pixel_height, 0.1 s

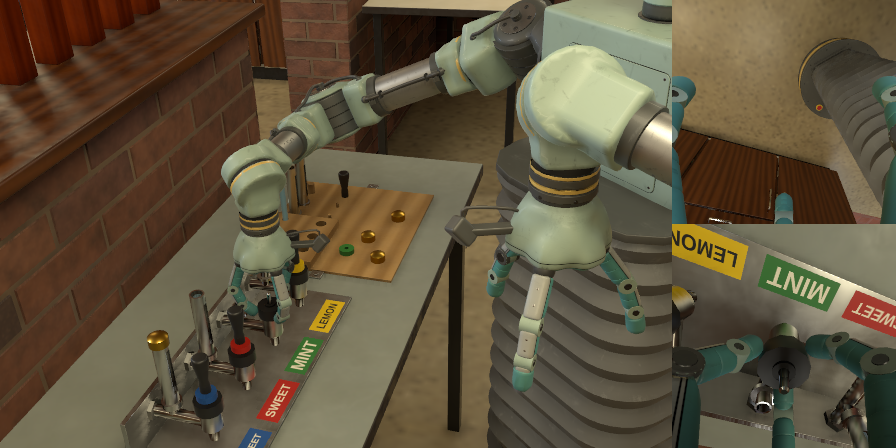R -154 760 1037, 0 100 0, -49 0 -87, 41, tips 0 -28 146, 24 14 146, -25 14 146. L 179 496 621, 0 100 0, -50 0 87, 142, tips 0 82 147, 71 -41 147, -71 -41 147. Base. Camera 849, -3 51 86, 100 6 0

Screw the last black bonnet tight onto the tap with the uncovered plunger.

R270305090500437500509t500494500i503501500m496503500 L549324354 B500500500
